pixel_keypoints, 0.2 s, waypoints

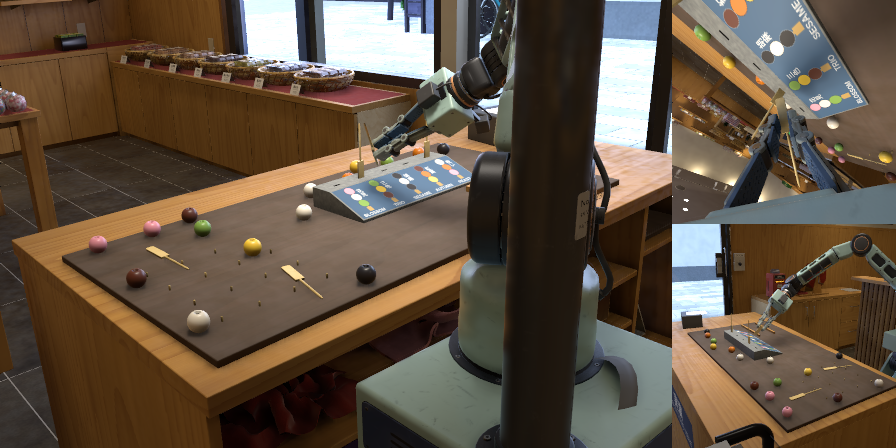R 90 -144 1344, -66 43 61, 9 86 -51, 14. Base. Camera 468, -5 -93 -35

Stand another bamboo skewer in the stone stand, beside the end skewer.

R600332517554372518553383522 B500500500
